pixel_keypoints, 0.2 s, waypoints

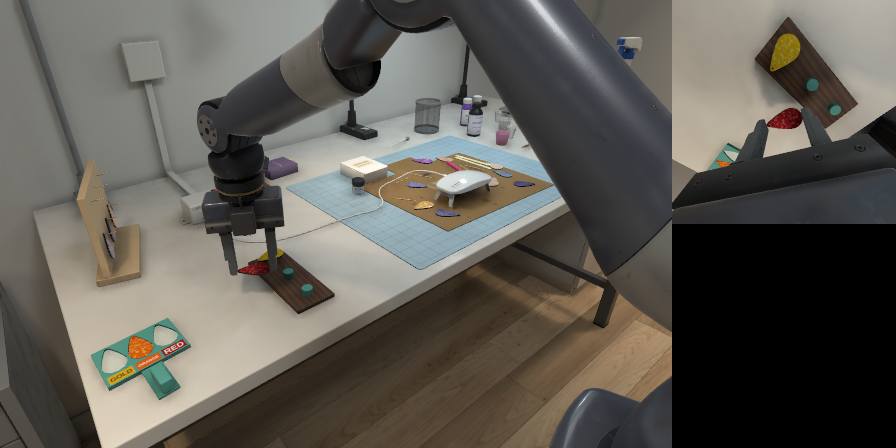R -130 62 685, 4 87 49, 99 -10 10, 50. Base. Camera 1193, -3 -87 -49

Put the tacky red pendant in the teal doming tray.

R370472455365575474405581443 B500500500
